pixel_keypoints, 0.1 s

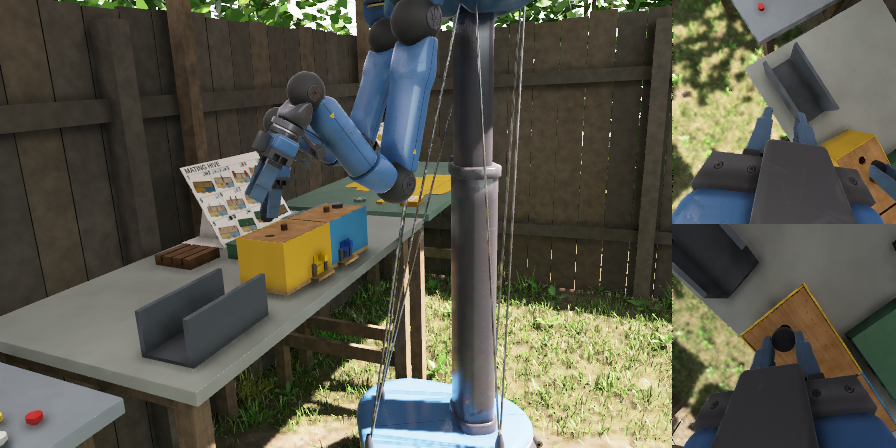R -169 -31 1369, -12 98 15, -52 -19 83, 31. L -159 -61 1073, -45 89 3, -36 -22 91, 32. Base. Camera 505, -6 -97 -25

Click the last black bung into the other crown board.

R440415501436486511433484492 L446371500 B500500500
